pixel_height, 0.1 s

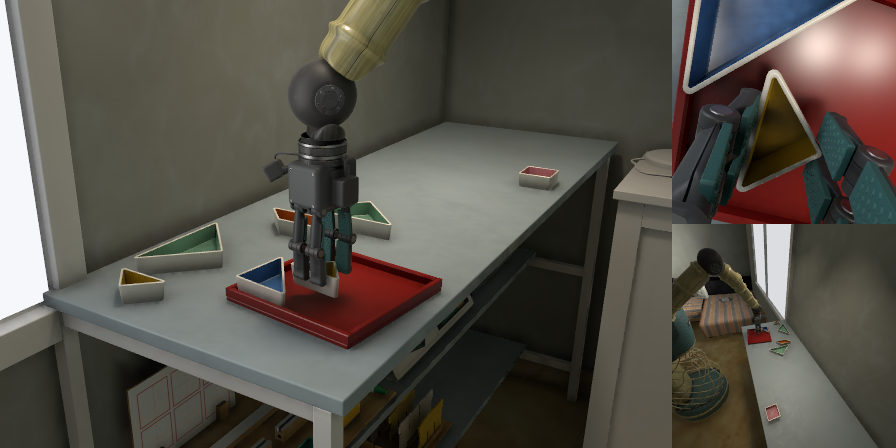R -17 377 884, 0 100 0, 64 0 77, 41. Base. Camera 436, 0 34 94, 100 0 0

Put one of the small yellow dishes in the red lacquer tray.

R322266053500500500492 B500500500
